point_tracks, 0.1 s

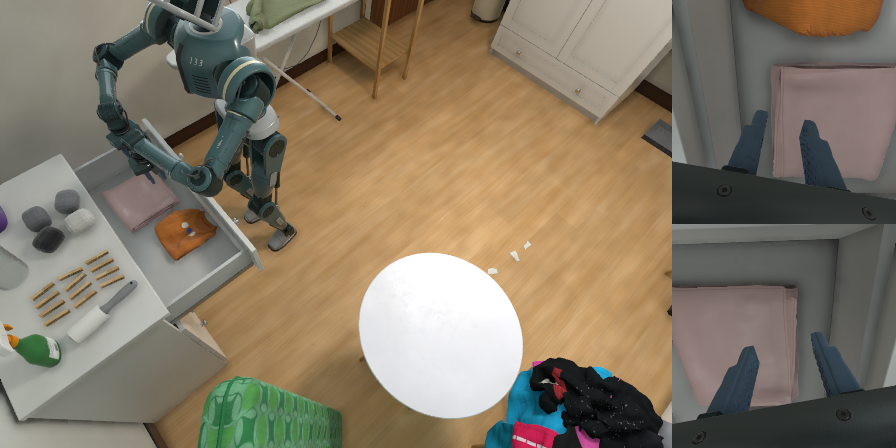R -771 -279 1493, -3 48 88, 61 -69 39, 50. L -661 -171 1440, -3 48 88, -87 42 -26, 32. Base. Camera 2134, 2 -47 -88
0: (120.7, 129.1, 1.387)
1: (127.5, 156.2, 1.479)
2: (142.2, 145.0, 1.507)
10: (144.0, 156.7, 1.335)
11: (150.2, 179.7, 1.434)
12: (163.9, 174.3, 1.447)
base: (0.000, 0.000, 0.000)

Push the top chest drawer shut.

0: (117.4, 122.2, 1.368)
1: (125.4, 150.6, 1.459)
2: (138.6, 138.4, 1.489)
10: (144.6, 152.5, 1.311)
11: (151.0, 175.2, 1.412)
12: (164.6, 171.6, 1.421)
